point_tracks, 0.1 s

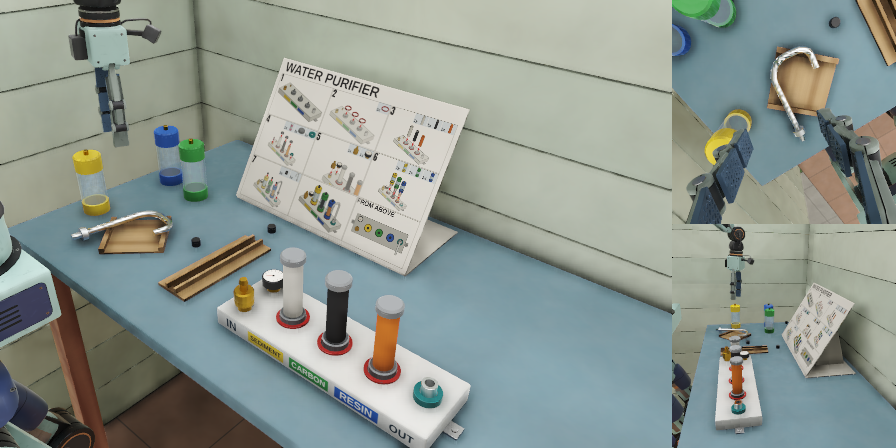R -402 -174 1058, -6 87 49, 53 44 -72, 71. Base. Camera 1471, 4 -85 -52
0: (104.5, 60.2, 1.000)
1: (107.0, 119.1, 1.091)
2: (119.8, 135.2, 1.025)
base: (0.000, 0.000, 0.000)

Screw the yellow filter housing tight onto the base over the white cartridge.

0: (84.4, 55.9, 1.023)
1: (82.2, 114.4, 1.109)
2: (108.9, 127.6, 1.060)
